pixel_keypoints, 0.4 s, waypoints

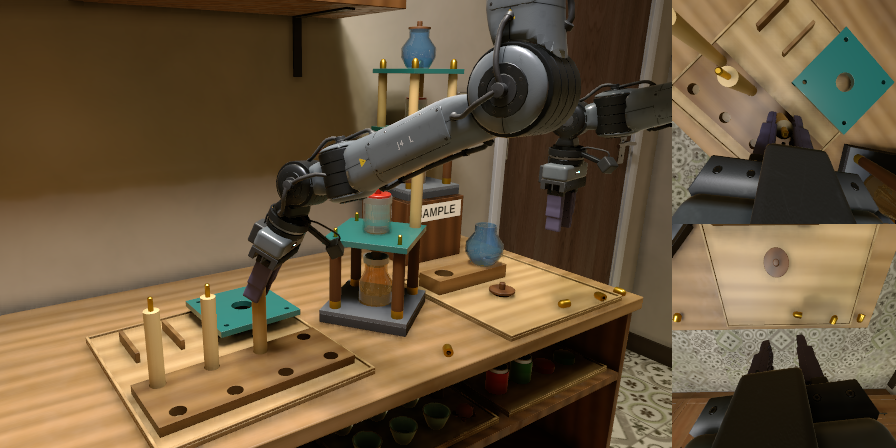R 452 -2 1101, -1 96 27, 74 -18 65, 36. L -132 111 915, -41 83 38, 32 -25 91, 22. Base. Camera 1292, 1 -96 -27

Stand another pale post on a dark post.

R727410500 L446473488424560478417566501 B500500500
